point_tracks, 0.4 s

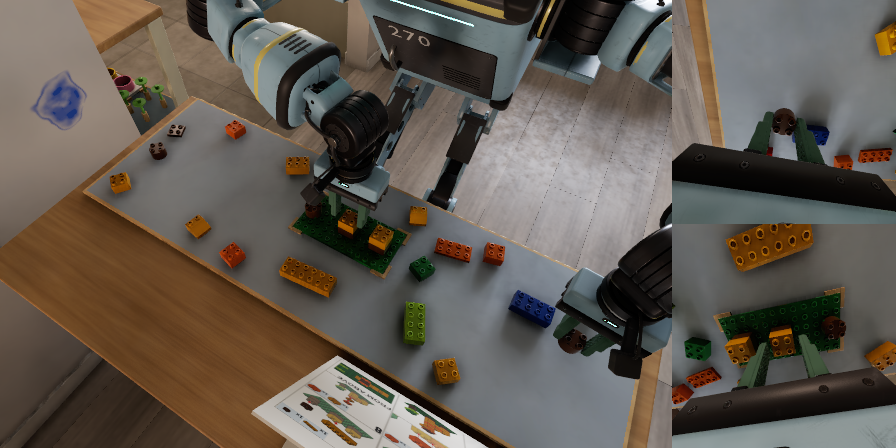R 23 -18 731, -1 56 83, -86 -42 27, 41. L 346 165 598, -1 57 82, -79 -51 35, 30. Base. Camera 660, 1 -57 -82
0: (350.8, 167.3, 0.632)
1: (363.4, 220.3, 0.723)
2: (332.9, 205.9, 0.740)
10: (622.2, 302.9, 0.500)
11: (557.6, 327.1, 0.607)
12: (592.0, 348.2, 0.589)
base: (0.000, 0.000, 0.000)

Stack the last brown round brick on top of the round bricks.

0: (308.7, 143.0, 0.636)
1: (329.2, 197.8, 0.728)
2: (293.9, 186.0, 0.742)
10: (573.6, 262.0, 0.502)
11: (527.1, 299.1, 0.604)
12: (541.2, 307.4, 0.597)
